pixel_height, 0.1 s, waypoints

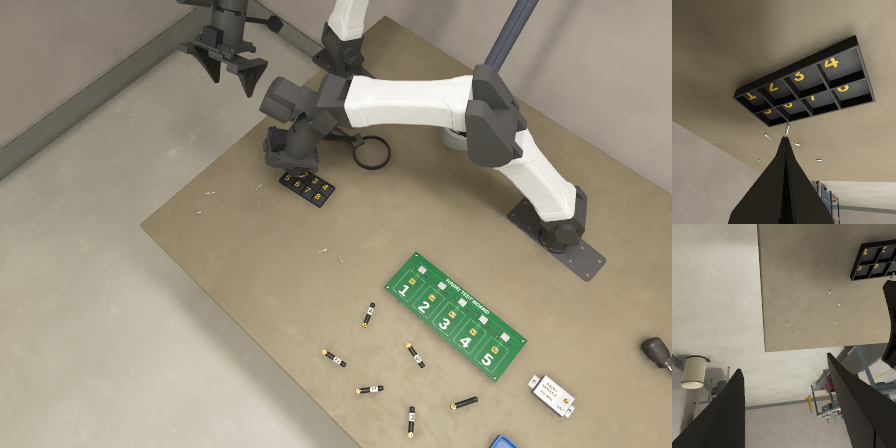R -221 716 618, -28 81 -51, 88 -1 -48, 75. L -107 835 485, -51 86 -8, 20 3 -98, 0. Camera 888, -3 91 41, 100 3 0

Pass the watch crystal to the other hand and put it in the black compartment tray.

R233083172 L295173052500500500500
